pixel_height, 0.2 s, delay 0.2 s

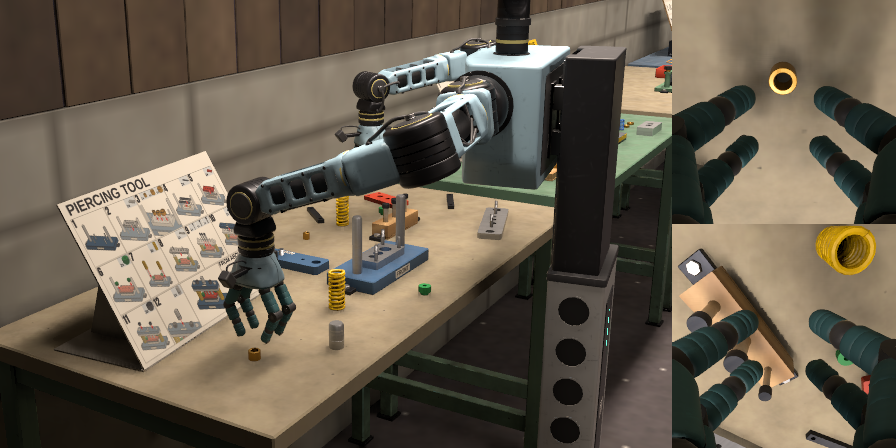R 79 544 2082, 0 100 0, -44 0 90, 30, tips 19 -23 131, 19 23 131, -19 23 131, -19 -23 131. L -133 616 1383, 1 100 0, -85 1 53, 34, tips 19 26 131, 19 -25 131, -19 -25 131, -19 26 131. Base. Camera 665, 0 30 95, 100 1 0

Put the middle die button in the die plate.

R370178121500500500501t500500500i500500500m500500500r500500500 L259344019500500500482t500490500i500510499m500510499r500490499 B500500500
